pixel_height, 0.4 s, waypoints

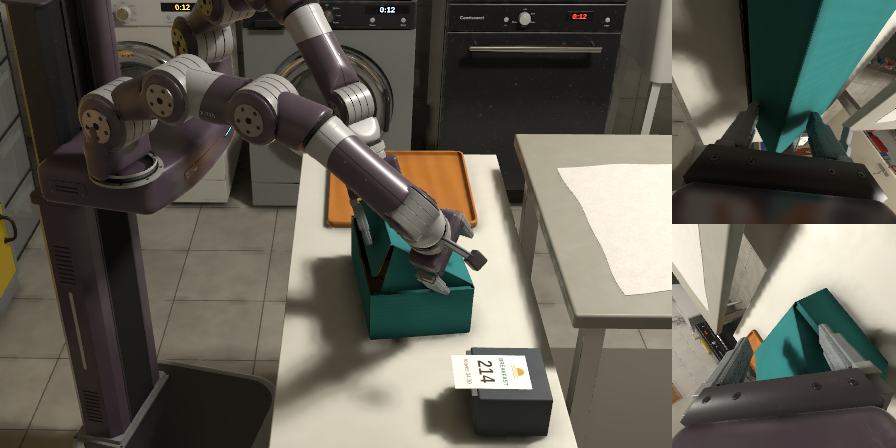R 190 844 1240, 37 74 55, -41 67 -62, 93. L 88 822 1300, 30 90 -32, 95 -28 11, 68. Base. Camera 986, 0 53 85, 100 0 0

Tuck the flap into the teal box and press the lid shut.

R451260138501500500501 L388236150502500479494 B500500500
